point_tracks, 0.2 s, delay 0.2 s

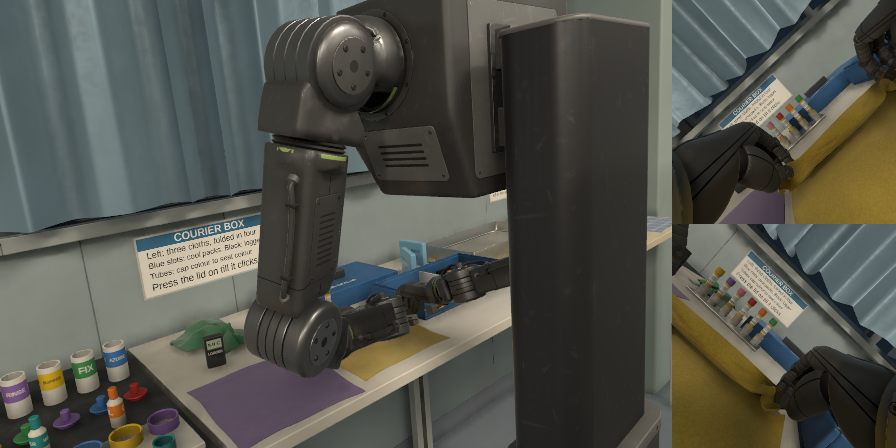R 154 213 1162, -25 80 54, -62 -56 55, 0, tips 13 38 102, 15 49 105, 4 48 105, -11 44 102, -23 45 92. L 18 243 1028, -18 79 59, 52 58 -63, 0, tips 12 -39 102, 18 -48 105, 3 -47 104, -10 -43 102, -23 -44 92. Base. Camera 473, -10 -98 -19
0: (418.1, 275.7, 1.097)
1: (403.7, 316.6, 1.157)
2: (397.8, 311.0, 1.168)
3: (0.013, 0.038, 0.102)
4: (0.015, 0.049, 0.105)
5: (0.004, 0.048, 0.105)
6: (-0.011, 0.044, 0.102)
7: (-0.023, 0.045, 0.092)
10: (355.4, 299.6, 0.957)
11: (346.0, 343.5, 1.022)
12: (341.0, 336.5, 1.034)
13: (0.012, -0.039, 0.102)
14: (0.018, -0.048, 0.105)
15: (0.003, -0.047, 0.104)
16: (-0.010, -0.043, 0.102)
17: (-0.023, -0.044, 0.092)
base: (0.000, 0.000, 0.000)

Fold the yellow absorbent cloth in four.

0: (422.9, 279.5, 1.089)
1: (407.3, 319.8, 1.150)
2: (401.3, 313.9, 1.161)
3: (0.018, 0.066, 0.084)
4: (0.017, 0.029, 0.095)
5: (0.004, 0.039, 0.100)
10: (362.8, 308.5, 0.942)
11: (352.1, 351.4, 1.008)
12: (347.0, 344.0, 1.020)
13: (0.018, -0.070, 0.081)
14: (0.017, -0.028, 0.096)
15: (0.004, -0.038, 0.100)
16: (-0.010, -0.044, 0.102)
